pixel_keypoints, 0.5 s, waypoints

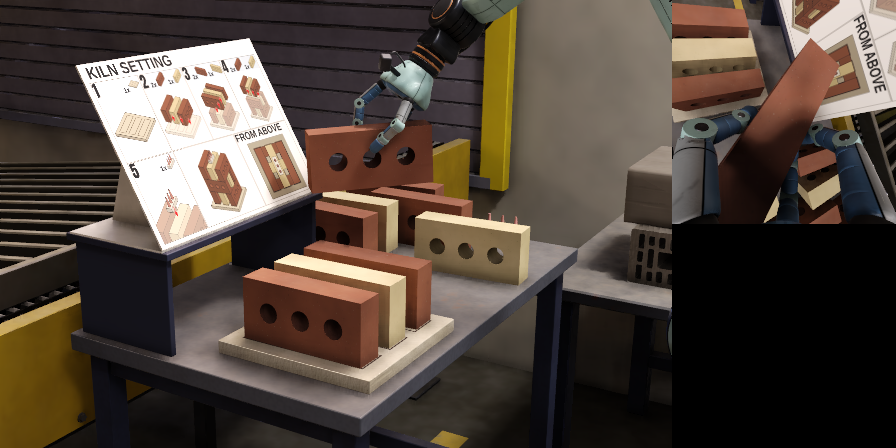R 56 -145 1705, -60 80 6, -30 -29 91, 38, tips 0 -42 147, 6 19 140, -11 16 140. Base. Camera 633, 0 -96 -29

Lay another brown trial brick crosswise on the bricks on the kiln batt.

R522300469502397456482391442t500541483i491475488m515478486 B500500500
